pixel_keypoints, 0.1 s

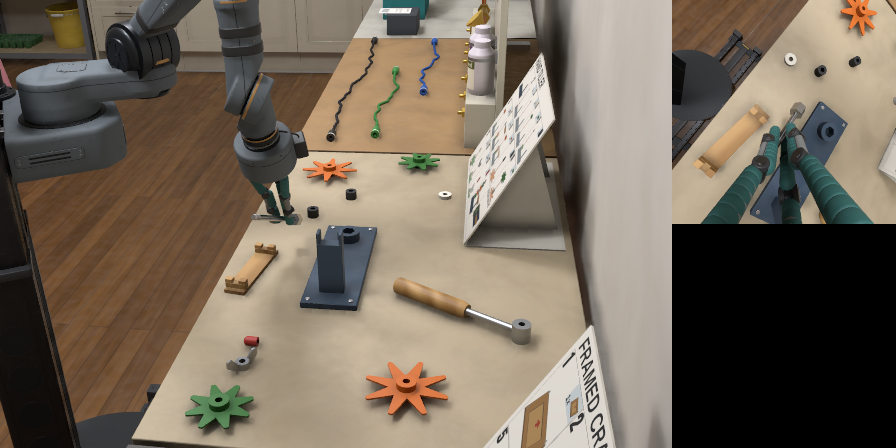R -97 -17 1558, 14 64 75, 29 -76 59, 12. Base. Camera 792, -4 -89 -46

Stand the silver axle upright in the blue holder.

R449395507455479499459465499 B500500500
